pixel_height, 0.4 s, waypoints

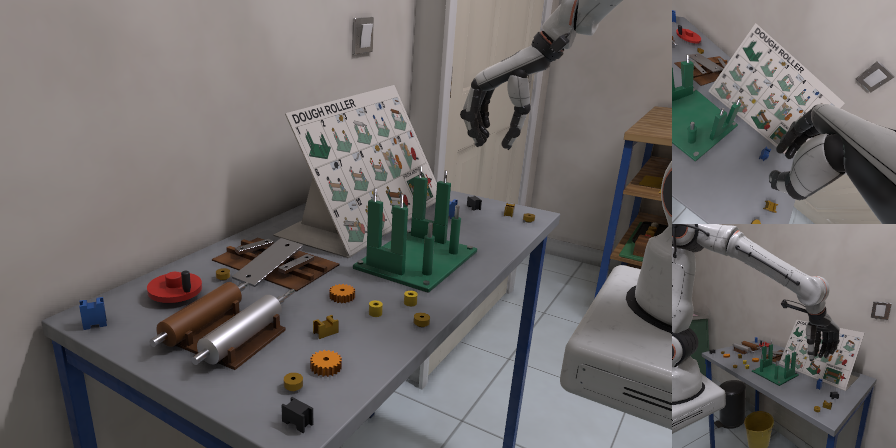R 331 299 1214, 0 100 0, -88 0 47, 34, tips 22 37 177, 30 92 178, 6 93 178, -18 94 173, -39 99 155. Base. Camera 496, 0 38 93, 100 -1 0

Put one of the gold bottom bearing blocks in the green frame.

R498149165500503499489t500509498i500495498m500496499r500498500l500497500 B500500500
